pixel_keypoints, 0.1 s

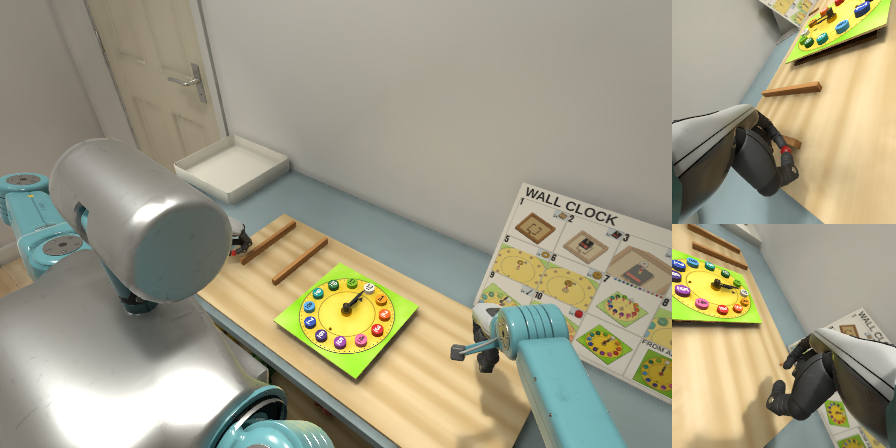R 248 221 753, 4 78 63, 9 -63 77, 12, tips 17 28 107, 18 66 108, 7 43 74. L -263 79 1139, 5 78 62, -96 20 -18, 1, tips 18 -34 106, 19 -57 107, 6 -44 65. Base. Camera 801, -4 -78 -62

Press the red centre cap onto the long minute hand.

R654621500t499499500i500500500m500500499 L404496469411552471416550470t501494498i501505497m500500499
